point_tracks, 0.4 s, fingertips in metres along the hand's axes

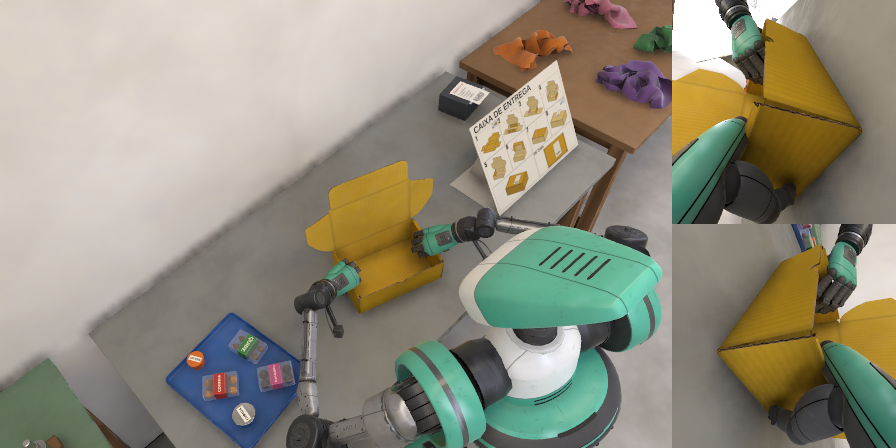R 254 76 1648, -23 18 96, -91 29 -28, 5, tips 16 36 124, 20 55 124, 4 57 124, -13 58 122, -28 60 109. L 27 160 1595, -4 7 100, -84 53 -7, 9, tips 12 -36 122, 21 -58 124, 4 -61 124, -13 -63 121, -28 -66 110. Base. Camera 1378, -7 -62 -78
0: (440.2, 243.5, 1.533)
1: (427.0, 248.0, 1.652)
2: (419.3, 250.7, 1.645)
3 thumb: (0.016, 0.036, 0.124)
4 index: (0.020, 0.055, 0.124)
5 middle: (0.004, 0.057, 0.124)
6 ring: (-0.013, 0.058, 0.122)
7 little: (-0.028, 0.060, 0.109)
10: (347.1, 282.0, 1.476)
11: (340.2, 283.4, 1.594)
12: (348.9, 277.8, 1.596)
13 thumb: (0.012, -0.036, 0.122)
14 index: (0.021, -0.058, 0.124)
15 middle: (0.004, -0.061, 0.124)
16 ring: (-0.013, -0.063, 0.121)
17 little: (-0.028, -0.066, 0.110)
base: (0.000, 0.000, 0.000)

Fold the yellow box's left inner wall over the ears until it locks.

0: (440.2, 244.7, 1.540)
1: (425.8, 249.1, 1.658)
2: (419.8, 251.2, 1.652)
3 thumb: (0.017, 0.051, 0.118)
4 index: (0.020, 0.048, 0.121)
5 middle: (0.005, 0.055, 0.124)
6 ring: (-0.014, 0.057, 0.122)
7 little: (-0.028, 0.059, 0.109)
10: (345.5, 287.2, 1.492)
11: (339.7, 287.1, 1.612)
12: (349.0, 281.4, 1.613)
13 thumb: (0.013, -0.035, 0.121)
14 index: (0.021, -0.060, 0.124)
15 middle: (0.004, -0.063, 0.124)
16 ring: (-0.013, -0.065, 0.121)
17 little: (-0.028, -0.069, 0.110)
